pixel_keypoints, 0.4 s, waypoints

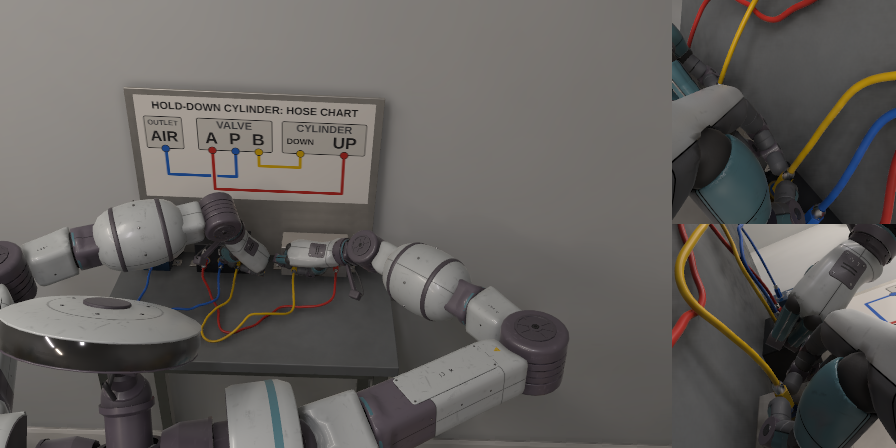R -105 107 1568, -33 27 91, -92 -30 -24, 0, tips 33 45 132, 27 75 135, 8 56 79. L -246 103 1563, -39 24 89, -87 -41 -27, 2, tips 28 -41 135, 27 -70 136, 9 -56 79. Camera 995, 5 -83 -55

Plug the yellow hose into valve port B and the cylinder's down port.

R470550494463568495452564494t500495500i500504500m500500500 L415549496396559495407566497t499506499i499491499m500501504
